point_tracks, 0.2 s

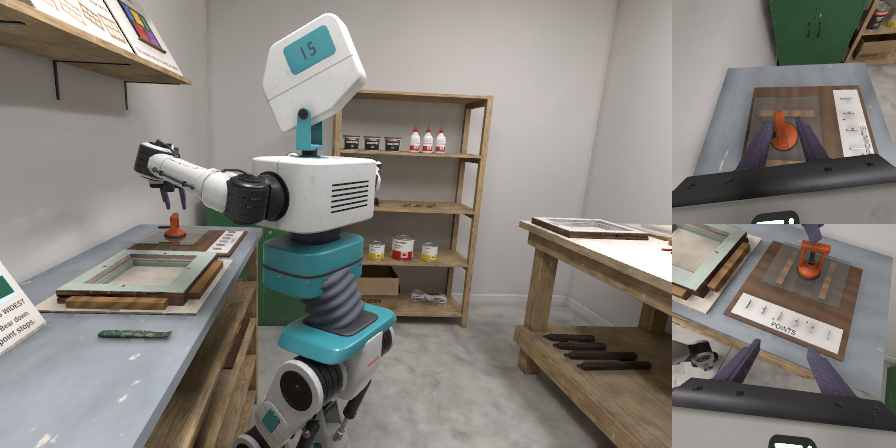R -312 -33 1542, -57 82 -3, -31 -18 94, 87. L -593 -69 1482, -16 61 77, 98 0 21, 44. Base. Camera 412, 4 -98 -21
0: (272.1, 189.0, 1.545)
1: (256.0, 216.7, 1.492)
2: (252.7, 212.4, 1.592)
10: (170.1, 182.0, 1.389)
11: (184.4, 204.4, 1.489)
12: (166.0, 204.3, 1.476)
base: (0.000, 0.000, 0.000)

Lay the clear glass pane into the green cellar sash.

0: (272.0, 189.0, 1.546)
1: (256.0, 216.7, 1.492)
2: (252.7, 212.4, 1.592)
10: (169.2, 186.3, 1.401)
11: (182.7, 208.1, 1.501)
12: (164.4, 208.2, 1.485)
